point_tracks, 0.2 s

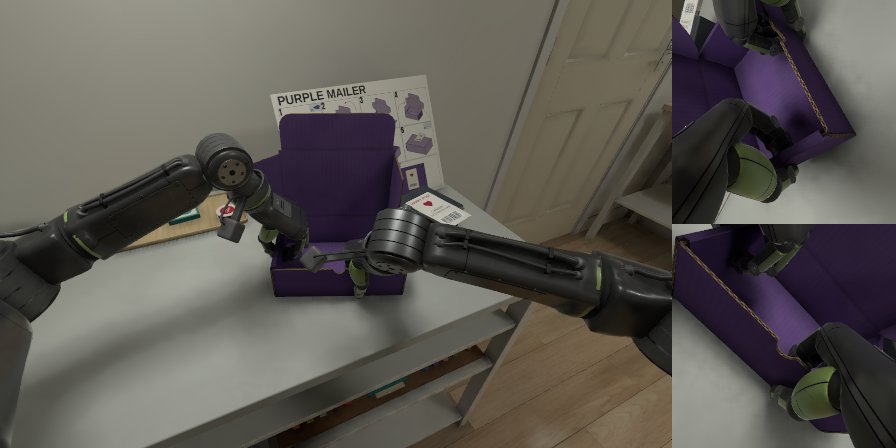R 39 118 571, 1 80 60, -21 -58 78, 0, tips 15 40 124, 21 52 124, 4 50 124, -12 47 122, -27 50 109. L -108 56 606, -27 63 73, -96 -9 -28, 5, tips 15 -38 122, 23 -57 124, 6 -59 122, -10 -42 58, -22 -41 52. Base. Head 13 37. Camera 457, 0 -79 -61
0: (359.1, 236.4, 0.500)
1: (358.2, 292.3, 0.563)
2: (355.2, 284.0, 0.579)
3: (0.015, 0.040, 0.124)
4: (0.021, 0.052, 0.124)
5: (0.004, 0.050, 0.124)
6: (-0.012, 0.047, 0.122)
7: (-0.027, 0.050, 0.109)
10: (289.0, 211.2, 0.518)
11: (271.8, 251.8, 0.602)
12: (285.1, 252.6, 0.609)
13: (0.015, -0.038, 0.122)
14: (0.023, -0.057, 0.124)
15: (0.006, -0.059, 0.122)
16: (-0.010, -0.042, 0.058)
17: (-0.022, -0.041, 0.052)
base: (0.000, 0.000, 0.000)
head: (0.225, 0.653)

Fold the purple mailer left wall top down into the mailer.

0: (357.1, 242.5, 0.506)
1: (356.8, 297.7, 0.568)
2: (353.8, 289.4, 0.584)
3: (0.019, 0.073, 0.106)
4: (0.020, 0.036, 0.117)
5: (0.005, 0.043, 0.120)
6: (-0.012, 0.046, 0.121)
7: (-0.027, 0.051, 0.109)
10: (288.6, 210.2, 0.517)
11: (274.4, 251.4, 0.603)
12: (284.9, 251.9, 0.608)
13: (0.018, -0.064, 0.111)
14: (0.021, -0.046, 0.120)
15: (0.006, -0.052, 0.119)
16: (-0.010, -0.042, 0.057)
17: (-0.021, -0.041, 0.053)
head: (0.226, 0.654)
